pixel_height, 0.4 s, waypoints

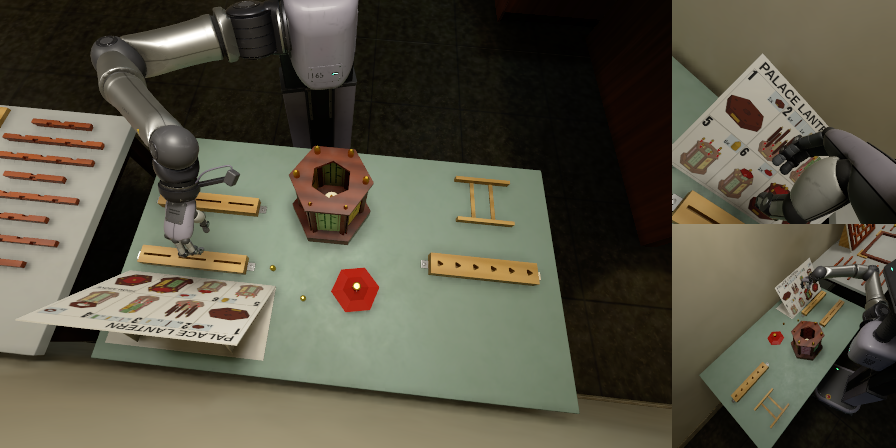R -269 593 195, 1 100 0, -27 0 -96, 30, tips 12 19 105, 20 61 105, 6 61 105, -9 34 55. Base. Camera 865, 1 93 36, 100 -1 0

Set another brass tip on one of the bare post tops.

R214240258500491500511t500494500i500505500m500505500r500500500 B500500500
